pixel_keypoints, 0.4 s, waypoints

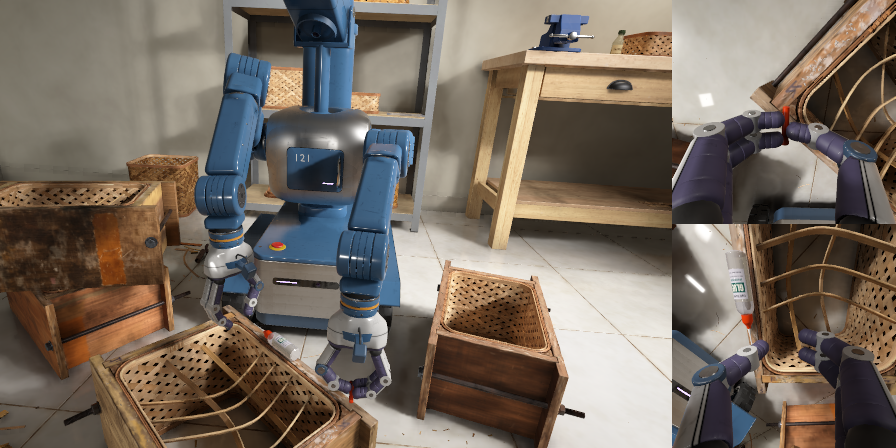R -191 172 743, 2 94 34, -71 25 -66, 32, tips 0 -25 146, 12 24 147, -12 24 147. L 27 273 628, -6 97 24, -100 -7 5, 2, tips 0 11 130, 12 -8 131, -12 -8 130. Camera 700, 5 -94 -33

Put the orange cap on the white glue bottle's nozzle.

R393548502413624504387642499t500500500i500500500m500500500 L525573450514681452524683452t500496498i500503499m500503499
